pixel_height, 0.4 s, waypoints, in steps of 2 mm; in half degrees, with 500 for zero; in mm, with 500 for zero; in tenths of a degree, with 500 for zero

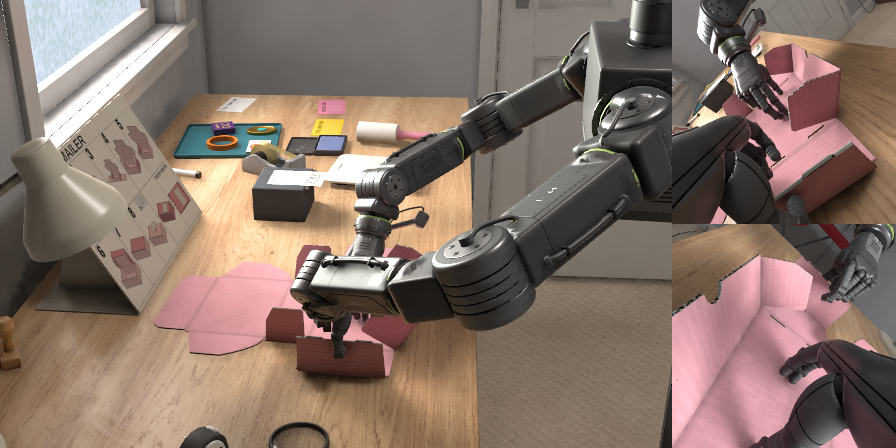R 39 825 1432, -1 100 -1, -36 -1 -93, 68, tips 13 -1 105, 20 80 105, 5 80 105, -8 34 56, -18 33 50. L -8 787 1241, 0 100 8, -12 8 -99, 25, tips 15 -13 90, 13 -66 92, 6 -37 62, -8 -34 56, -18 -33 50. Base. Camera 1590, -1 43 90, 100 2 0

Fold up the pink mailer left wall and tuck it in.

R369309375501499498501t501503500i500501501m500507502r500500500l500500500 L340344401499500500501t499500500i500502499m500500500r500500499l500500500 B500500500
